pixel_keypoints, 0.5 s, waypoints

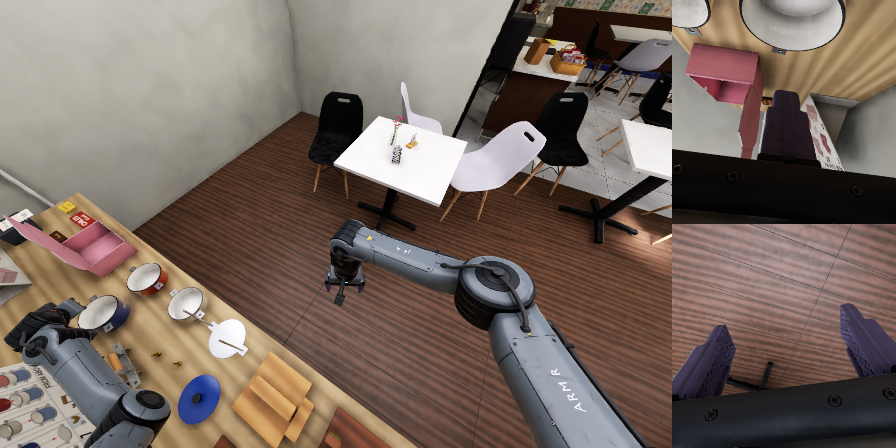R 29 214 757, 0 60 80, -100 -3 2, 94. L -826 269 698, -58 9 81, -58 65 -49, 0. Base. Head 2 53. Camera 914, 0 -60 -80

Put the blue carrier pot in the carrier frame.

L155640407179636421201616442 B500500500
